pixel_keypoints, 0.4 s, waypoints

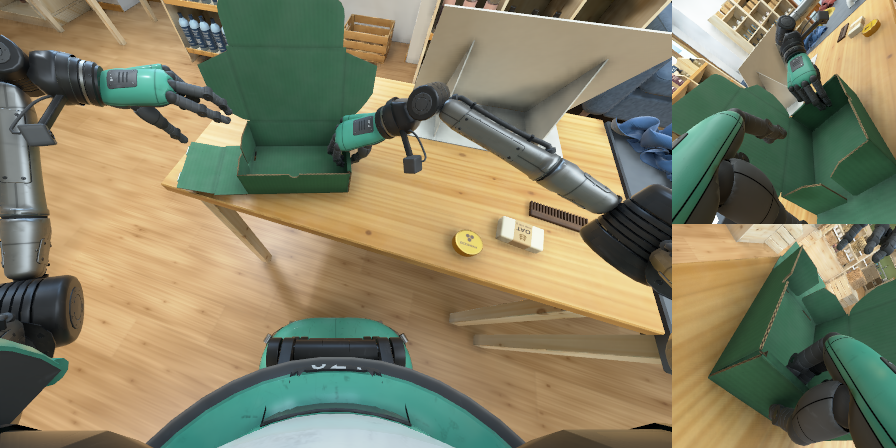R 25 -152 539, -11 20 97, -99 -5 -10, 4, tips 14 37 124, 22 55 124, 5 57 124, -10 43 59, -21 40 54. L -260 -190 437, 38 17 91, -91 27 32, 96, tips 15 12 123, 24 -102 126, 6 -107 126, -10 -40 66, -22 -39 60. Base. Head 0 50. Camera 457, 0 -44 -90

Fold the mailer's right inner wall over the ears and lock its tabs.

R528364512520409508513408510t506535481i498485493m500485492r500500498l500501497 L306298561355376542395343550t500497501i500500499m500504500r500500501l501499500 B500500500 E501500
